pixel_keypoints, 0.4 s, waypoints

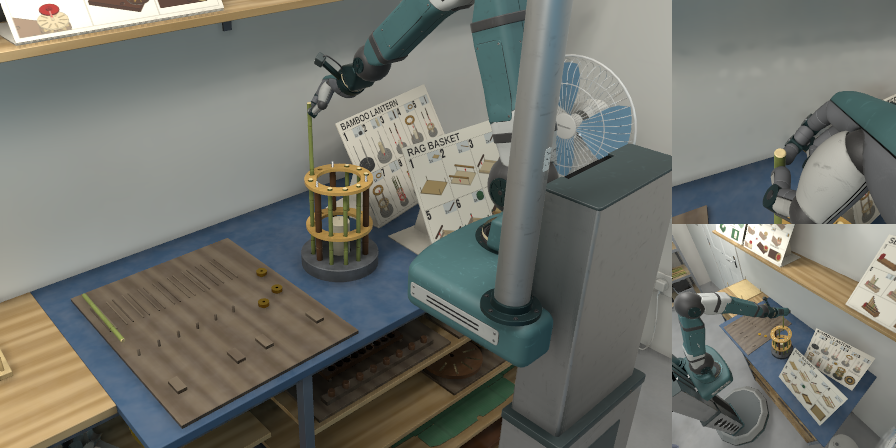R -61 -247 1559, -61 67 42, 4 -50 86, 0, tips 17 36 106, 19 56 108, 7 45 63. Base. Camera 1764, -2 -88 -48

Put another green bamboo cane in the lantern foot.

R506317521473378518473371522t501508495i501493496m500500500 B500500500
